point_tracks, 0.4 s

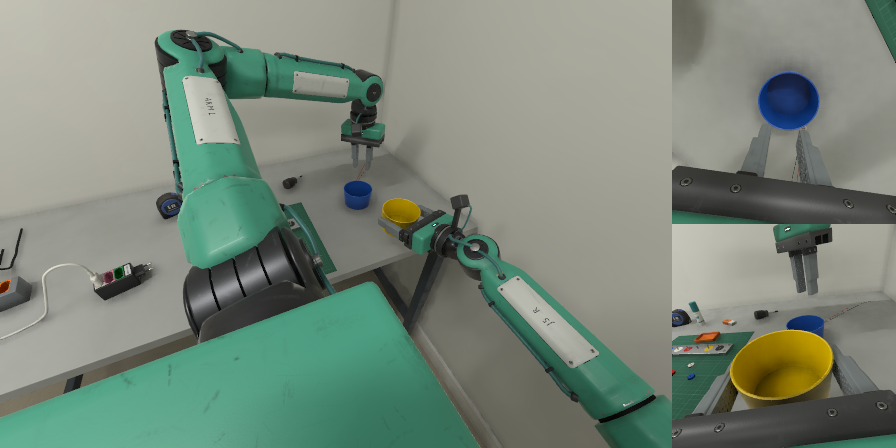R 151 -24 640, -57 -42 71, 82 -40 42, 88. L 77 -178 779, 4 72 69, -91 -27 33, 28. Camera 536, 0 -73 -68
0: (438.4, 235.6, 0.555)
1: (380.4, 222.0, 0.618)
2: (412.1, 205.1, 0.663)
10: (362.2, 123.2, 0.696)
11: (353.2, 161.4, 0.787)
12: (368.5, 164.5, 0.771)

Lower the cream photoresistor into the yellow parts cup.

0: (438.4, 235.6, 0.555)
1: (381.9, 221.2, 0.620)
2: (410.8, 205.8, 0.661)
10: (356.4, 129.2, 0.772)
11: (347.2, 163.8, 0.860)
12: (361.3, 166.6, 0.847)
